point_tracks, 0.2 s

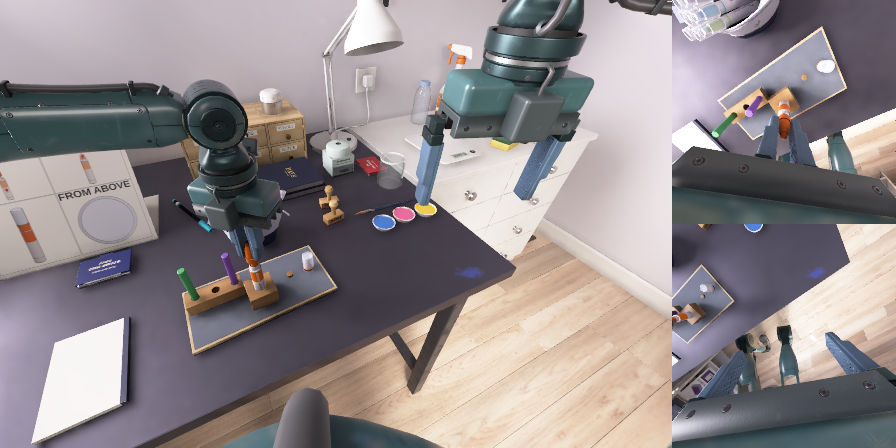R 159 -39 326, 0 76 65, 100 -6 7, 110. L -134 40 447, -1 76 65, 96 19 -21, 15. Base. Camera 1194, 0 -76 -65
0: (518.2, 73.3, 0.247)
1: (418.5, 191.6, 0.322)
2: (528.2, 186.2, 0.330)
10: (231.9, 183.0, 0.370)
11: (259.5, 250.6, 0.443)
12: (239.3, 246.0, 0.451)
base: (0.000, 0.000, 0.000)

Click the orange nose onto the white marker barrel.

0: (518.2, 73.2, 0.247)
1: (418.5, 191.6, 0.321)
2: (528.3, 186.1, 0.330)
10: (232.7, 186.4, 0.373)
11: (257.7, 252.3, 0.448)
12: (242.4, 248.8, 0.454)
